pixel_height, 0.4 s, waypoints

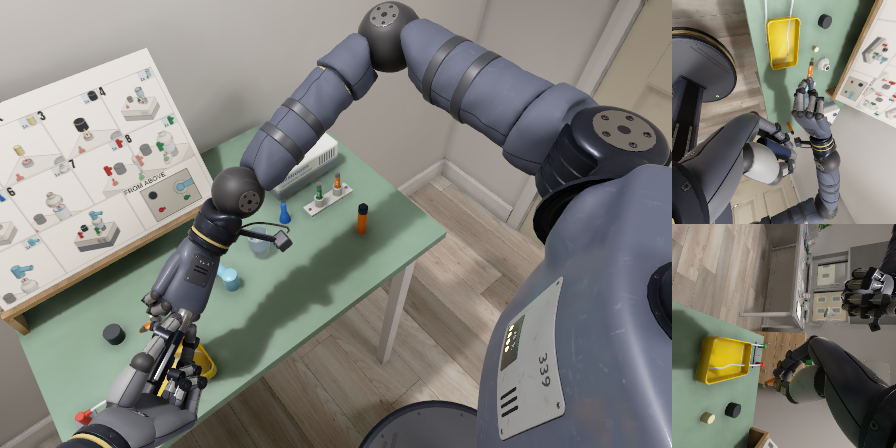R -252 623 301, -69 72 -6, 4 -4 -100, 2, tips 16 38 124, 24 54 126, 7 56 126, -10 43 56, -22 42 51. L -175 482 214, 30 -12 95, -6 -99 -11, 12, tips 15 -32 124, 24 -59 125, 6 -58 124, -10 -43 56, -22 -42 51. Base. Camera 786, 1 80 60, 100 -1 0

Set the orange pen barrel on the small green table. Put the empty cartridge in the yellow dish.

R163314163500500500498t501510497i498495497m499493497r500500500l500500500 L177330304500500500488t501486495i498507497m500508496r500500500l501501501 B500500529
